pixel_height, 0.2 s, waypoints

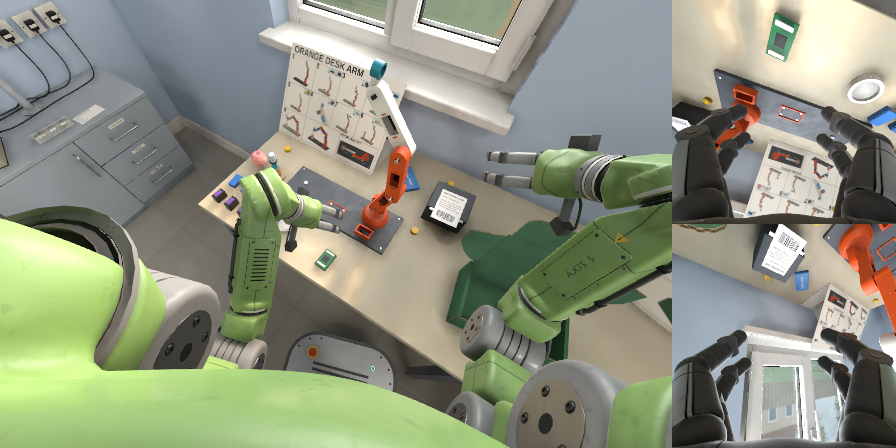R 337 369 332, -2 67 74, -100 0 -3, 82, tips 19 -49 147, 18 49 146, -18 49 146, -18 -49 147. L -45 587 344, 30 89 34, -93 19 32, 83, tips 18 50 147, 18 -49 147, -18 -49 147, -18 49 147. Base. Camera 726, 0 87 49, 100 0 0

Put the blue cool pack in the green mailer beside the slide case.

R518165358500500500501t500500500i500500500m500500500r500500500 L318219140500500500501t500500500i500500500m500500500r500500500 B540501527
